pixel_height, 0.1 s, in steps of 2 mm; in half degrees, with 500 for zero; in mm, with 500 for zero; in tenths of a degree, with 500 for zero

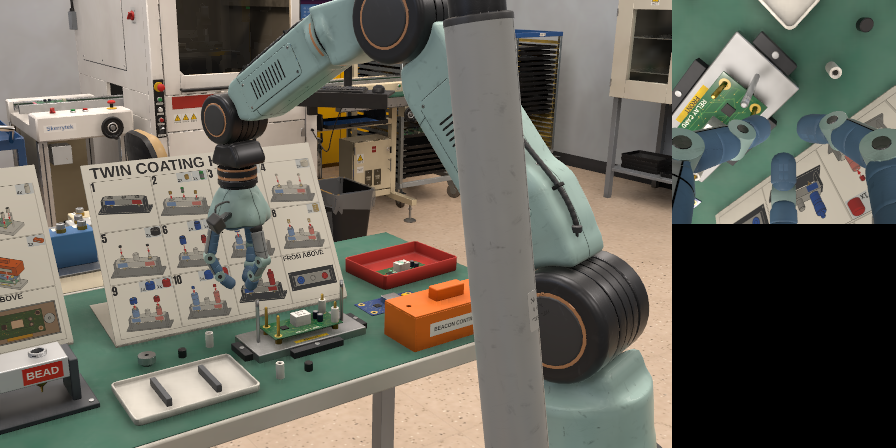R -146 423 1110, 1 100 0, -72 1 70, 22, tips 0 -19 146, 17 9 146, -17 9 146. Base. Camera 1394, 0 29 96, 100 0 0

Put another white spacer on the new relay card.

R214296471500474501501t500499500i500500500m501500500 B500500500
